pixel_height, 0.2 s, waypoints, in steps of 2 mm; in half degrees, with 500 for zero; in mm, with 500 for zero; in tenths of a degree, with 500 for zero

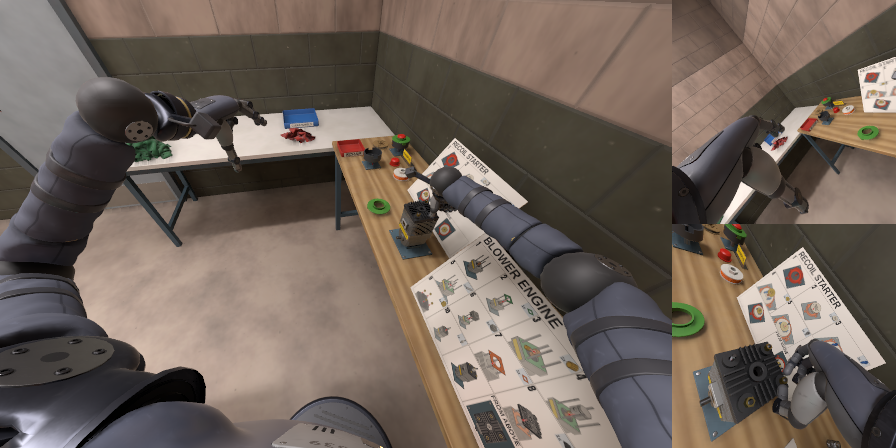R 332 524 544, 1 100 0, 68 0 74, 6, tips 17 32 106, 18 63 108, 7 44 74, -10 40 66, -22 39 59. L -189 230 460, 17 88 44, -32 47 -83, 96, tips 15 13 123, 24 -106 124, 6 -106 126, -10 -40 66, -22 -39 60. Base. Camera 1555, 0 72 69, 100 0 0

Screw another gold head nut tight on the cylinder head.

R433213516500452501501t500500500i500500501m500500500r500500500l500500499 L248142663500500501500t500500500i500500500m500500500r500500499l501500500 B500500499
